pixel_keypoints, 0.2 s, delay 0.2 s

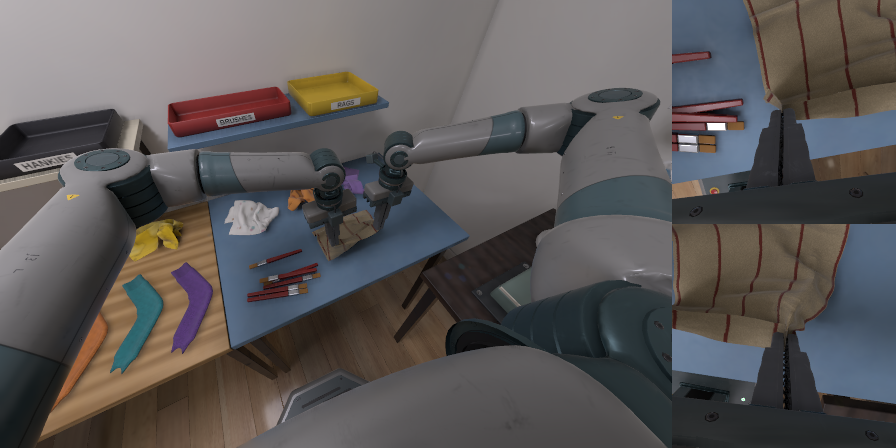R 135 2 716, -5 67 74, 90 -29 32, 3. L -7 50 673, 6 63 77, 91 -36 22, 1. Base. Head -23 49. Camera 651, 0 -65 -76

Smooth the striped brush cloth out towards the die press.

R546410460536461467539459463 L488435456494481462490483465 B500500500
